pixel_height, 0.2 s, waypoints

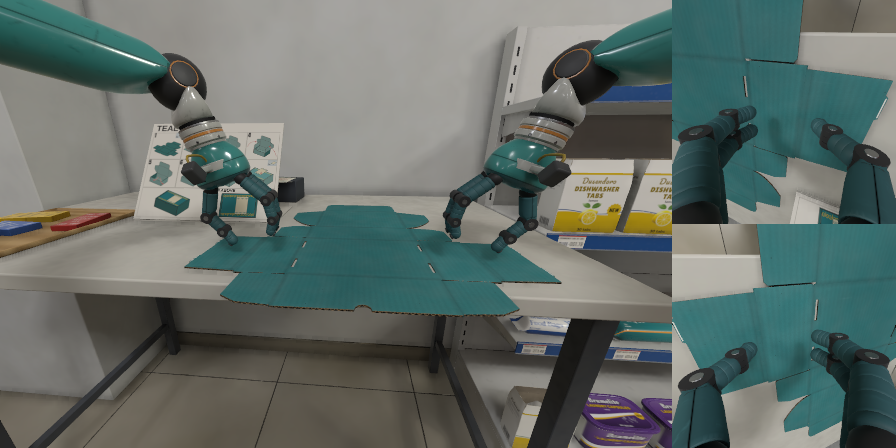R 227 138 375, -33 94 10, -94 -34 7, 60, tips 0 -39 145, 12 38 147, -12 38 147. L -146 140 403, 32 95 5, -95 32 8, 60, tips 0 39 145, 12 -38 147, -12 -37 147. Base. Head 5 18. Camera 190, 0 30 95, 100 0 0

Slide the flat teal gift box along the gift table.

R465222063497498524501t500500500i500501500m500500500 L260219060493502476501t500500500i500499501m500500500 B500500500
